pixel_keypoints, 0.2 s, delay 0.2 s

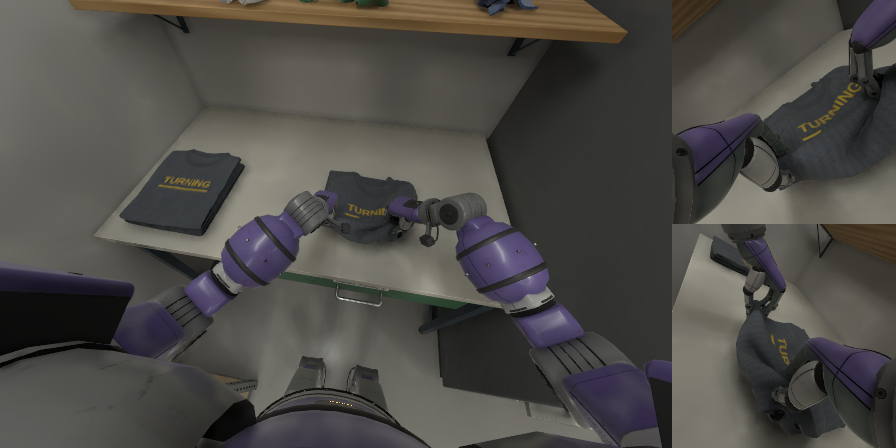R 166 10 649, -3 51 86, -63 -68 38, 2, tips 21 41 123, 19 60 126, 4 56 124, -12 52 120. L -19 -15 667, 2 48 88, -21 86 -46, 10, tips 14 -34 125, 22 -58 126, 4 -59 126, -13 -52 121. Base. Head 9 57. Camera 1419, 0 -54 -84

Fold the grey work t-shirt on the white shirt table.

R563489524554526520551521515t498526487i501479492m501495497r500500500 L490474527490514519492506514t502481494i499511496m500505498r500501500 B500500500
